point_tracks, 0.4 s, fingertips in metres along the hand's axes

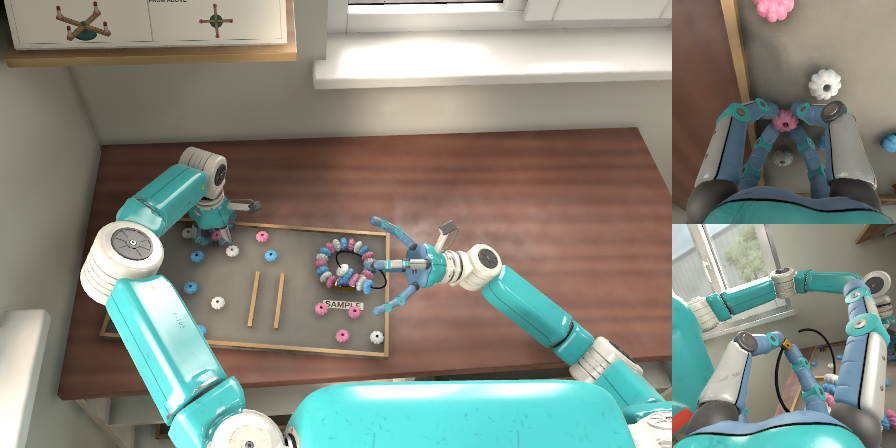R 69 70 1028, -90 -5 -44, -44 15 88, 6, tips 0 -9 123, 75 0 122, 0 10 123, -75 0 122. L -249 22 1265, -4 56 83, 67 63 -40, 21, tips 0 19 122, 17 0 122, 0 -16 122, -18 0 122. Base. Camera 1080, 4 -57 -82
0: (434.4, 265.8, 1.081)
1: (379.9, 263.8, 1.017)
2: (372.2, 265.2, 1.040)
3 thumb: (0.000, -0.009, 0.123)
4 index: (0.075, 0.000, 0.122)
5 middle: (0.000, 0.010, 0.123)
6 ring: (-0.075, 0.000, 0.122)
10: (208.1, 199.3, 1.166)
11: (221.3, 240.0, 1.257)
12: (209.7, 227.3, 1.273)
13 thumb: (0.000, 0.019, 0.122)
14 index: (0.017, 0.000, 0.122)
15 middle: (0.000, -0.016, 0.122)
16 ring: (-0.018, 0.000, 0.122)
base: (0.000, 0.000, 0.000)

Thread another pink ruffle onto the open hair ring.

0: (434.2, 265.6, 1.081)
1: (378.8, 263.8, 1.020)
2: (372.8, 264.9, 1.037)
3 thumb: (0.000, -0.003, 0.119)
5 middle: (0.000, 0.001, 0.118)
10: (207.6, 196.3, 1.160)
11: (218.7, 235.0, 1.254)
12: (211.2, 226.9, 1.264)
13 thumb: (0.000, 0.014, 0.121)
14 index: (0.011, 0.000, 0.120)
15 middle: (0.000, -0.010, 0.120)
16 ring: (-0.011, 0.000, 0.120)
